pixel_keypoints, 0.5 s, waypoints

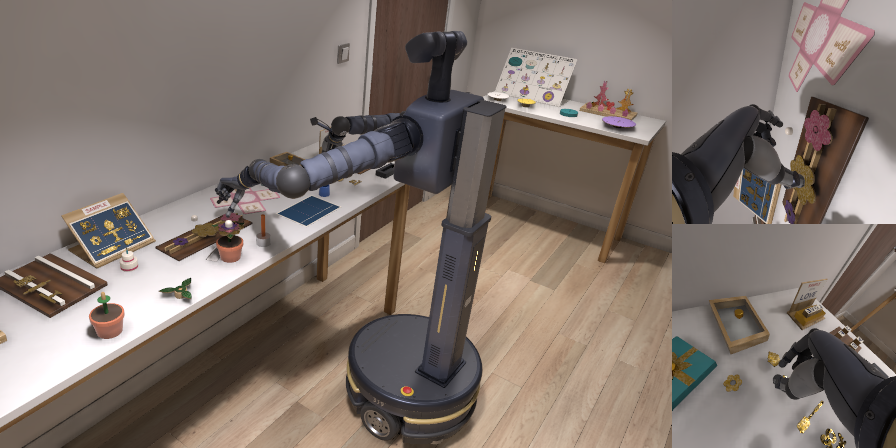R -57 -268 2342, -35 82 46, 6 -47 88, 5, tips 15 33 124, 16 61 126, 6 44 75, -10 40 66, -21 39 59. L -389 -59 1972, -53 82 19, 46 47 -75, 59, tips 15 4 125, 15 -97 125, 6 -44 74, -10 -40 66, -21 -39 60. Base. Camera 1005, 4 -87 -49

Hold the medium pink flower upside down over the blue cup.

R495362502485401504486400500i500501500m500500500r500500500l501500499 L412429511398480510391463515t500500500i500500500m500501500r500500500l501500499
